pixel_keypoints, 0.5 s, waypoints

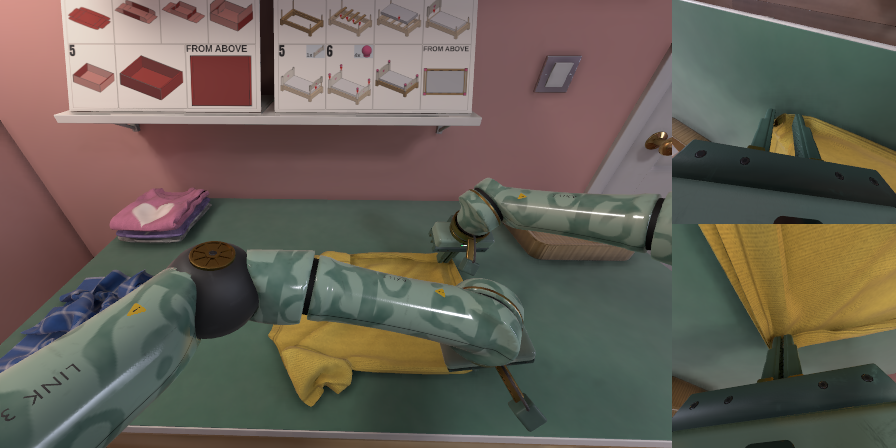R 253 78 654, -3 53 85, -100 -1 -3, 3. L 247 229 460, 40 58 71, -91 27 30, 26. Base. Head 0 36. Camera 478, 0 -81 -58

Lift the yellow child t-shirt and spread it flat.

R627509500609548500602548500 L648666469633701477667695472 E500501
